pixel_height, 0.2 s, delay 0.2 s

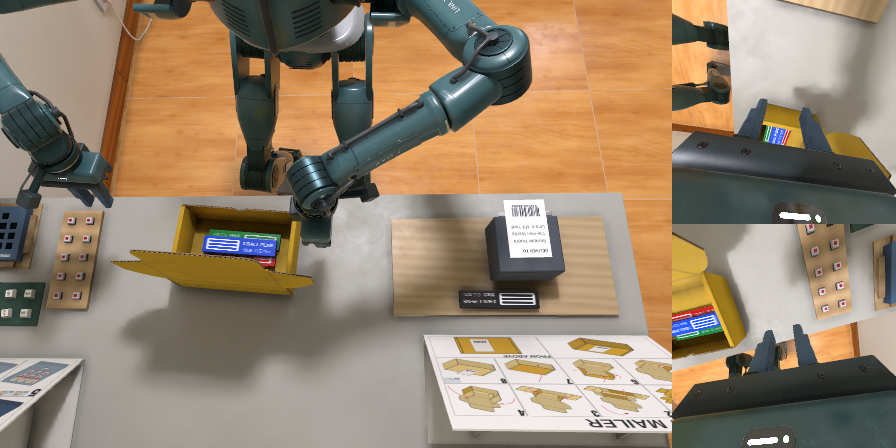R -473 824 331, -1 99 -17, -100 1 9, 26. L -63 854 280, 0 100 0, -6 0 -100, 46. Base. Camera 985, -4 95 32, 100 4 0

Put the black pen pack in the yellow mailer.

R097199161 L383250130501496499500
